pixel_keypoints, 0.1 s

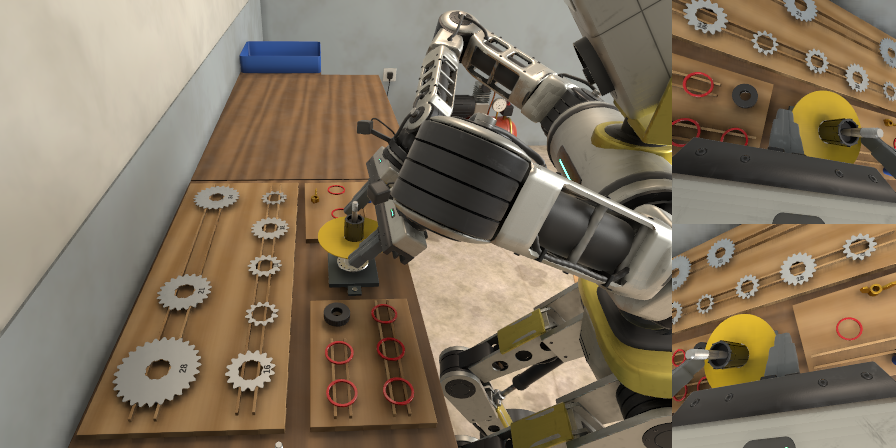R 30 -28 858, -64 68 35, -3 -48 88, 0. L 35 57 738, -64 58 50, -5 -68 73, 0. Base. Camera 554, 1 -82 -57

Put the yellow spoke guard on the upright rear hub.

R558408500516481497514474497 L573485501520541503521556503
